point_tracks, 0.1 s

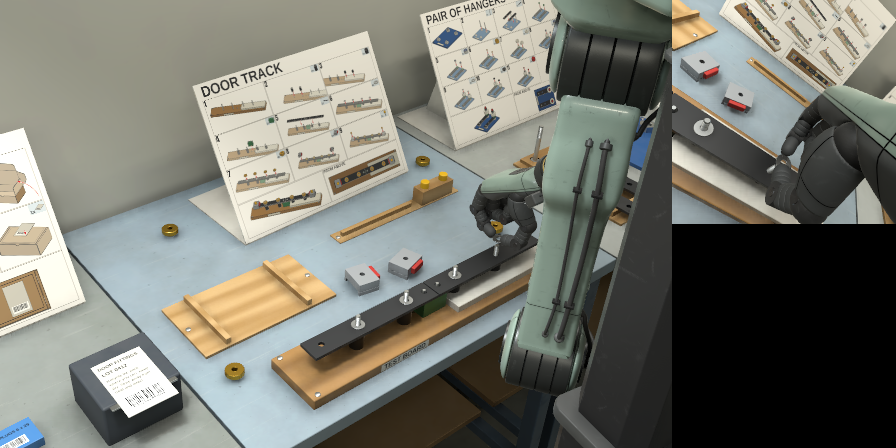R 277 27 1498, -4 82 58, -62 -47 63, 5, tips 23 37 129, 24 70 131, 8 53 80, -13 50 71. Base. Camera 1812, 4 -82 -57
0: (507.2, 179.5, 1.429)
1: (502.3, 242.4, 1.490)
2: (491.3, 235.3, 1.506)
3: (0.023, 0.037, 0.129)
4: (0.024, 0.070, 0.131)
5: (0.008, 0.053, 0.080)
6: (-0.013, 0.050, 0.071)
base: (0.000, 0.000, 0.000)

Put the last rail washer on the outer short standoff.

0: (506.6, 183.0, 1.433)
1: (501.0, 245.2, 1.495)
2: (491.4, 238.9, 1.509)
3: (0.023, 0.039, 0.128)
4: (0.024, 0.068, 0.130)
5: (0.008, 0.053, 0.081)
6: (-0.013, 0.050, 0.072)
base: (0.000, 0.000, -0.001)
